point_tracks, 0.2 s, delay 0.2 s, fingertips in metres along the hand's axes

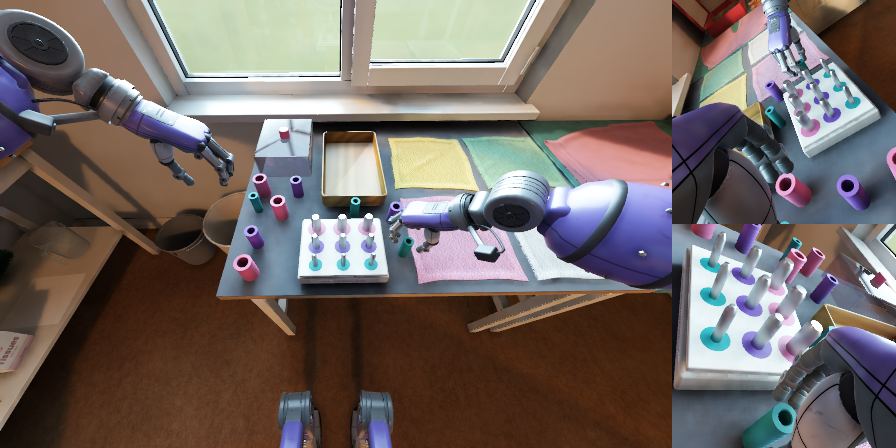R 165 41 510, 0 57 82, -83 -46 32, 42, tips 15 19 124, 24 74 125, 6 77 125, -10 40 65. L -249 -88 429, 0 57 82, -99 8 -5, 49, tips 15 -15 124, 23 -79 125, 6 -79 125, -10 -40 66. Base. Head 0 55. Camera 494, 0 -57 -82
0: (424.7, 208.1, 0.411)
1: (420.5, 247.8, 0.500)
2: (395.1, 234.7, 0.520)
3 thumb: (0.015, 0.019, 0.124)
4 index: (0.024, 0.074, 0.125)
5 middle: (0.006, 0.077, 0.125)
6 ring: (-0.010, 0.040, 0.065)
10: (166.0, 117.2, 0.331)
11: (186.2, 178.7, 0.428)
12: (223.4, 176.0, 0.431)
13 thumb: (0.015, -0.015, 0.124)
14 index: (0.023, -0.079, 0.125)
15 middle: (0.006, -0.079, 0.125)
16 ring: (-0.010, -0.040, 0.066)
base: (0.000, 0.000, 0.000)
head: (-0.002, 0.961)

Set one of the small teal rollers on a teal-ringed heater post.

0: (424.3, 209.0, 0.413)
1: (419.9, 248.3, 0.502)
2: (395.1, 235.4, 0.521)
3 thumb: (0.015, 0.021, 0.125)
5 middle: (0.007, 0.074, 0.125)
6 ring: (-0.010, 0.040, 0.066)
10: (166.0, 117.2, 0.331)
11: (186.1, 178.7, 0.427)
12: (223.6, 176.0, 0.431)
13 thumb: (0.015, -0.014, 0.124)
15 middle: (0.006, -0.080, 0.125)
head: (-0.005, 0.960)
